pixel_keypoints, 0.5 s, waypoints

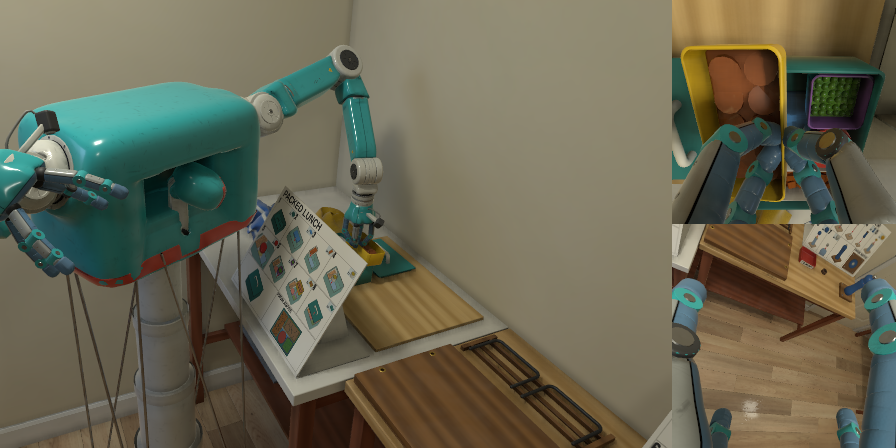R -305 9 689, 71 57 41, 9 50 -86, 126, tips 0 -73 123, 72 0 123, 0 72 123, -72 0 123. L 55 52 1559, -11 88 47, -26 43 -86, 2, tips 0 6 123, 9 0 123, 0 -9 122, -7 0 122. Base. Camera 879, 9 -89 -46

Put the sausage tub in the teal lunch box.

R155420500r500500500 L507469506507528513509524508t500483489i486500492m500513493r513500492
